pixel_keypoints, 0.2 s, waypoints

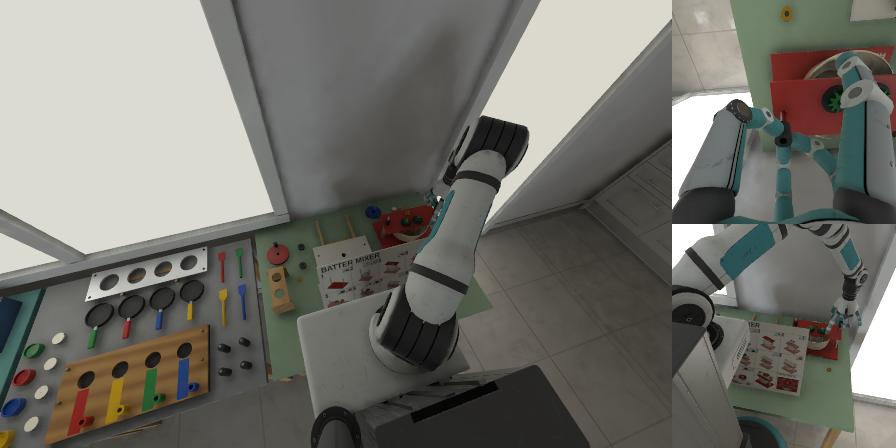R 428 -77 1040, -1 57 82, -75 -55 37, 14, tips 0 -15 132, 89 -29 145, 9 12 133, -10 13 132, -90 -29 145. Base. Camera 1795, 0 -56 -83

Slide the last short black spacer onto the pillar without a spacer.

R609444505600475507596471502t500507495i500500500m496494495r504496496l500500500
